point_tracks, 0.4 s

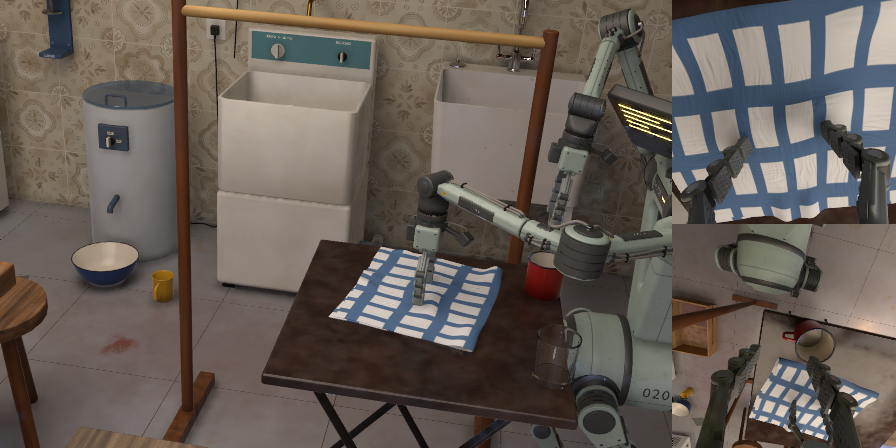R 478 -24 1834, -16 89 43, -17 41 -90, 70. L 187 141 1808, -6 91 42, -27 39 -88, 100. Camera 1664, 6 -91 -42
0: (569.1, 161.5, 1.782)
1: (552.5, 204.2, 1.874)
2: (555.1, 220.4, 1.794)
10: (428.0, 238.4, 1.758)
11: (416.7, 301.6, 1.755)
12: (426.9, 276.3, 1.861)

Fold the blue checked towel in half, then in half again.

0: (568.9, 161.8, 1.782)
1: (552.4, 204.4, 1.874)
2: (555.0, 220.6, 1.794)
10: (431.4, 239.6, 1.760)
11: (423.7, 303.3, 1.757)
12: (427.6, 276.7, 1.864)
